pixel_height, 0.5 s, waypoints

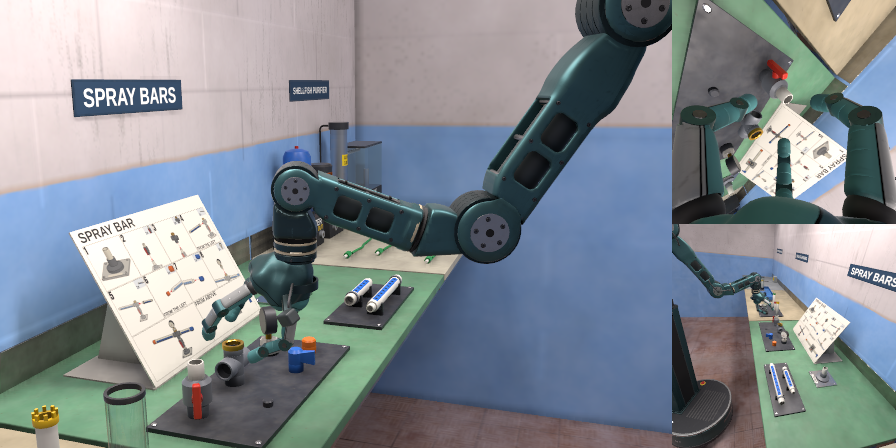R -155 355 960, -65 74 18, -72 -67 19, 71, tips 0 -44 152, 38 22 152, -38 22 152. Base. Camera 504, 0 20 98, 100 1 0

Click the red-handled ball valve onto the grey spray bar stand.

R231333146500500500501t500500500i500500500m500500500 B517500500
